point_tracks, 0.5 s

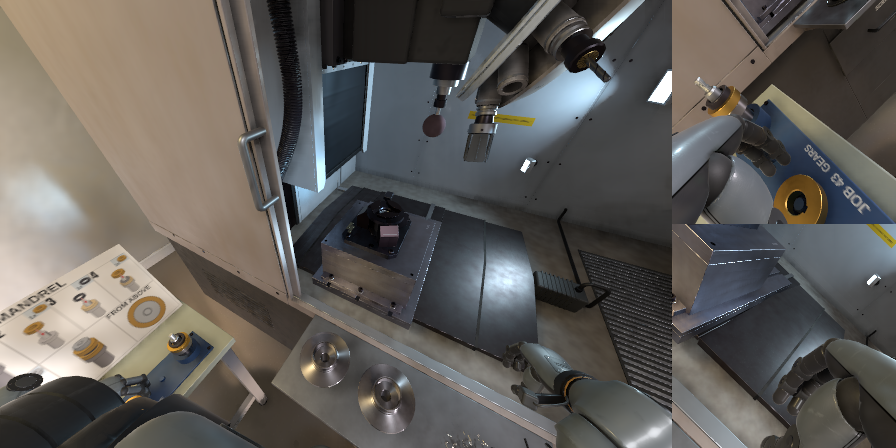R 383 325 479, 1 76 65, 34 -61 71, 30, tips 17 23 124, 26 70 125, 6 70 124, -15 71 121. L -556 484 594, 0 76 64, -62 51 -60, 69, tips 17 -4 123, 27 -89 125, 6 -89 125, -13 -41 66. Base. Head 20 40. Camera 796, 0 -77 -64
0: (548.2, 353.3, 0.401)
1: (516.8, 388.3, 0.461)
2: (511.5, 362.6, 0.497)
3: (0.017, 0.023, 0.124)
4: (0.026, 0.070, 0.125)
5: (0.006, 0.070, 0.124)
6: (-0.015, 0.071, 0.121)
10: (93.8, 393.0, 0.517)
11: (104.5, 422.9, 0.568)
12: (144.3, 389.5, 0.621)
13: (0.017, -0.004, 0.123)
14: (0.027, -0.089, 0.125)
15: (0.006, -0.089, 0.125)
16: (-0.013, -0.041, 0.066)
base: (0.000, 0.000, 0.000)
head: (0.351, 0.699)

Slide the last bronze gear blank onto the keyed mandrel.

3: (0.017, 0.024, 0.124)
4: (0.026, 0.071, 0.125)
5: (0.006, 0.070, 0.125)
10: (99.7, 395.3, 0.529)
11: (117.8, 417.3, 0.590)
12: (141.1, 397.6, 0.623)
13: (0.017, -0.012, 0.124)
14: (0.026, -0.079, 0.124)
15: (0.006, -0.079, 0.125)
16: (-0.013, -0.041, 0.067)
head: (0.349, 0.698)
